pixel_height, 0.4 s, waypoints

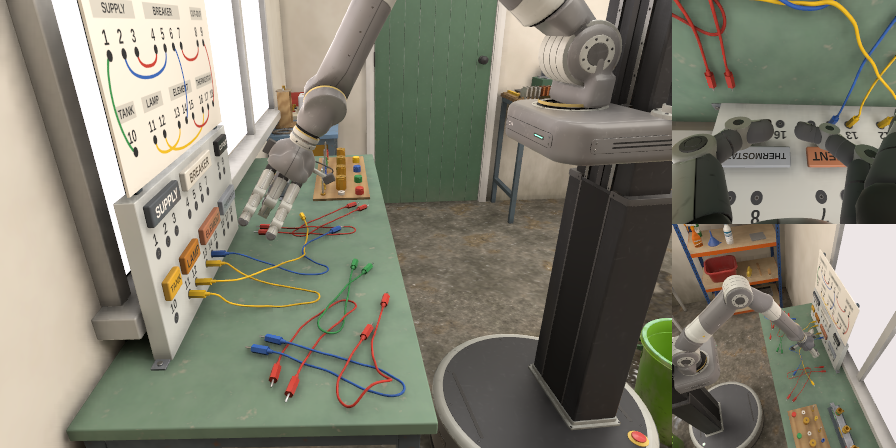R -176 377 918, -54 84 -4, 1 -4 -100, 22, tips 0 -24 158, 30 125 157, 0 22 160, -30 124 157. Camera 479, -2 41 91, 100 4 0

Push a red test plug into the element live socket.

R274205070497513499500t500500500i500500500m500500500r500500500
